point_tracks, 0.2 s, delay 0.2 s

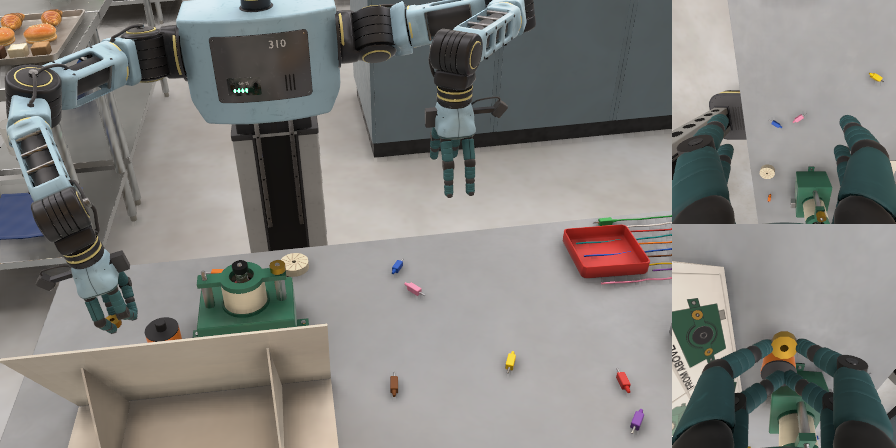R -361 156 1178, 23 77 59, -20 -56 81, 20, tips 18 -18 130, 19 19 131, -19 6 127, -19 -5 127. L 208 -98 1254, 6 82 57, 8 57 -82, 112, tips 19 66 131, 19 -66 131, -19 -66 131, -19 66 131. Base. Camera 885, -6 -82 -57
0: (89.9, 262.7, 1.107)
1: (120.4, 323.2, 1.162)
2: (121.6, 307.4, 1.195)
3: (0.018, -0.018, 0.130)
4: (0.019, 0.019, 0.131)
5: (-0.019, 0.006, 0.127)
6: (-0.019, -0.005, 0.127)
10: (453.0, 107.7, 1.186)
11: (458.7, 187.9, 1.200)
12: (443.0, 151.1, 1.308)
13: (0.019, 0.066, 0.131)
14: (0.019, -0.066, 0.131)
15: (-0.019, -0.066, 0.131)
16: (-0.019, 0.066, 0.131)
base: (0.000, 0.000, 0.000)

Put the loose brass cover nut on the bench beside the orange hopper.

0: (100.8, 302.3, 1.156)
1: (128.8, 357.1, 1.213)
2: (130.8, 346.7, 1.234)
3: (0.018, -0.003, 0.125)
4: (0.019, -0.006, 0.120)
5: (-0.019, -0.006, 0.121)
6: (-0.019, 0.006, 0.121)
10: (453.2, 107.7, 1.186)
11: (458.8, 187.9, 1.200)
12: (443.0, 151.1, 1.308)
